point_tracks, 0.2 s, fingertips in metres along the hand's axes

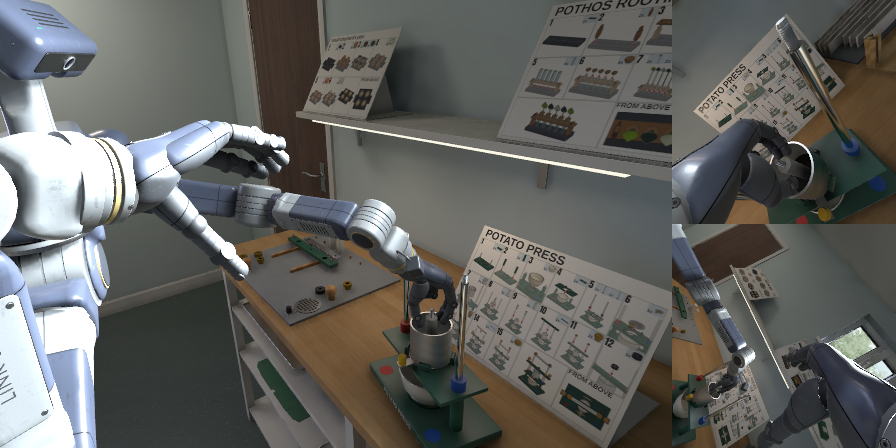R -84 -10 410, 62 48 63, 10 -84 53, 96, tips 15 -12 123, 21 106 124, 4 106 125, -13 107 122, -28 104 102. L 182 182 803, 5 93 35, -94 16 -29, 30, tips 14 -24 124, 23 -70 125, 6 -69 125, -10 -41 60, -22 -40 54. Base. Camera 675, -6 -93 -37
0: (137.5, 139.1, 0.335)
1: (235.4, 265.9, 0.379)
2: (261.0, 167.5, 0.441)
3 thumb: (0.015, -0.012, 0.123)
4 index: (0.021, 0.106, 0.124)
5 middle: (0.004, 0.106, 0.125)
6 ring: (-0.013, 0.107, 0.122)
7 little: (-0.028, 0.104, 0.102)
10: (431.9, 261.4, 0.761)
11: (418.3, 320.8, 0.796)
12: (441.3, 314.9, 0.811)
13 thumb: (0.014, -0.024, 0.124)
14 index: (0.023, -0.070, 0.125)
15 middle: (0.006, -0.069, 0.125)
16 ring: (-0.010, -0.041, 0.060)
17 little: (-0.022, -0.040, 0.054)
base: (0.000, 0.000, 0.000)

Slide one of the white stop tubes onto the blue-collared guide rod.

0: (137.7, 139.2, 0.335)
1: (235.7, 266.0, 0.379)
2: (261.2, 167.6, 0.441)
10: (432.2, 260.9, 0.760)
11: (418.5, 320.4, 0.795)
12: (441.8, 314.4, 0.810)
15 middle: (0.007, -0.070, 0.125)
16 ring: (-0.010, -0.040, 0.064)
17 little: (-0.022, -0.040, 0.057)
